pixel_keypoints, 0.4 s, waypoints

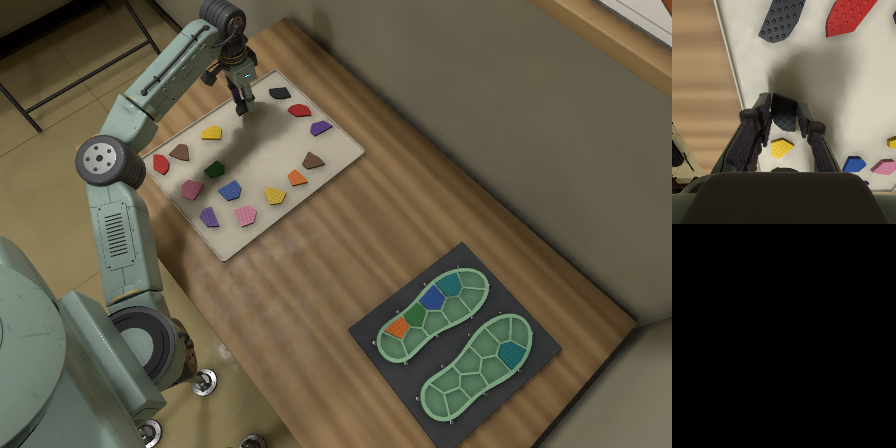R -225 -310 1119, 0 40 92, 62 72 -31, 33. Base. Camera 962, 0 -40 -91

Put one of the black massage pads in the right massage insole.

R445312452449350458452372457 B500500500
